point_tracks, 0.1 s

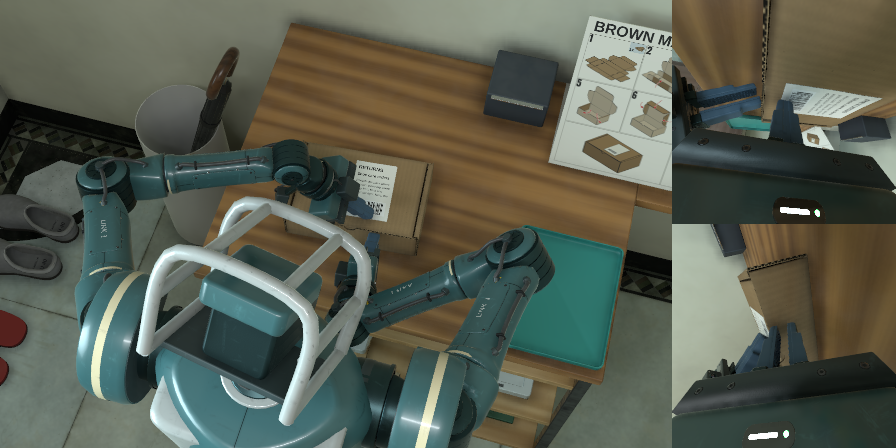R 66 36 1714, 22 -61 76, -7 77 63, 12. L 53 -21 1713, 61 38 69, 21 -92 33, 0. Base. Camera 1613, -3 -45 -89
0: (358.1, 287.0, 1.623)
1: (372.4, 236.2, 1.704)
2: (370.8, 249.6, 1.724)
10: (322.9, 183.6, 1.630)
11: (365.5, 206.0, 1.717)
12: (363.3, 216.2, 1.710)
base: (0.000, 0.000, 0.000)

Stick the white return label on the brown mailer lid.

0: (358.6, 284.0, 1.614)
1: (372.9, 234.3, 1.698)
2: (371.2, 248.2, 1.718)
10: (321.5, 182.3, 1.626)
11: (363.9, 205.9, 1.712)
12: (361.6, 216.0, 1.705)
